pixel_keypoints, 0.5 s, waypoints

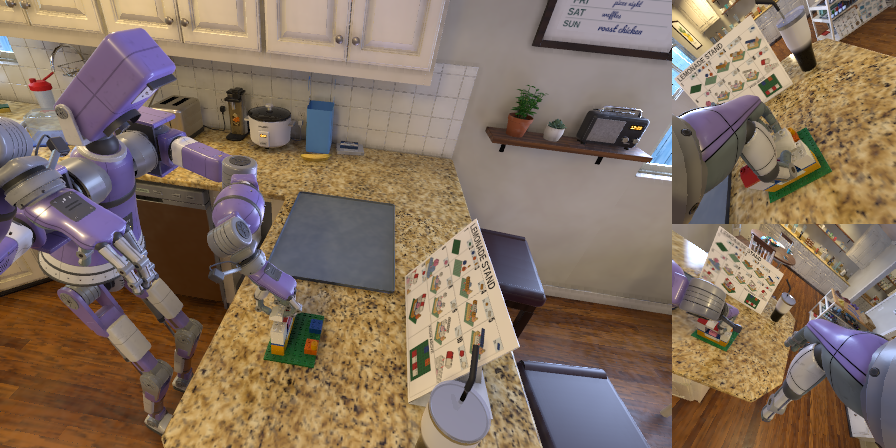R -344 69 534, -7 81 58, 97 20 -15, 96, tips 15 -12 123, 21 106 124, 4 106 125, -13 107 122. L -136 214 799, -7 84 54, -99 -14 8, 16, tips 17 -25 107, 17 -67 108, 7 -45 62, -10 -43 55. Base. Camera 782, 8 -81 -58

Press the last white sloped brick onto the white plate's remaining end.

R255468501 L439582498437638497446640499t500493495i501510496m500500500r500500500 B500500500
